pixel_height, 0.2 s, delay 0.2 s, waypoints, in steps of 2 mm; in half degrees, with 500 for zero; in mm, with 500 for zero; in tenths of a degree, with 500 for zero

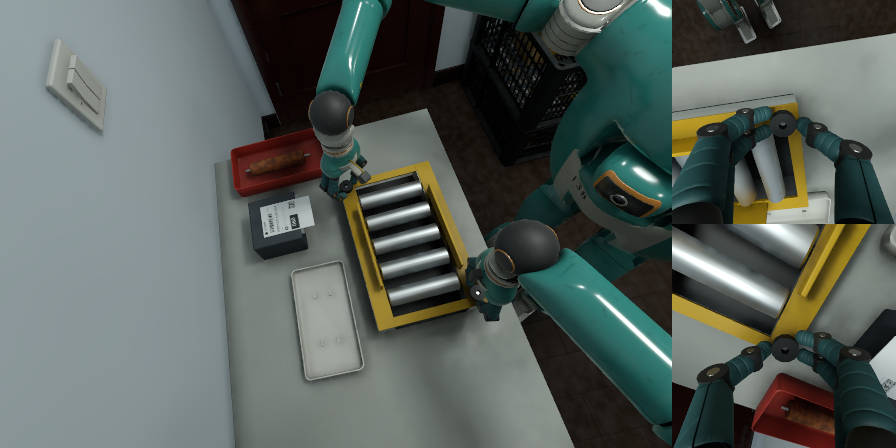R -62 674 400, 1 100 0, -74 1 -67, 25, tips 0 -21 146, 12 21 147, -12 21 146. L 185 670 147, 0 100 -1, 3 -1 -100, 26, tips 0 22 145, 12 -21 146, -12 -21 147. Base. Camera 1547, -12 90 41, 99 13 0

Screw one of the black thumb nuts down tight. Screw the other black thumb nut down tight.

R346184437500479500482t500508497i500494499m500494499 L478291438500479500482t500492498i500506499m500506499 B500500500
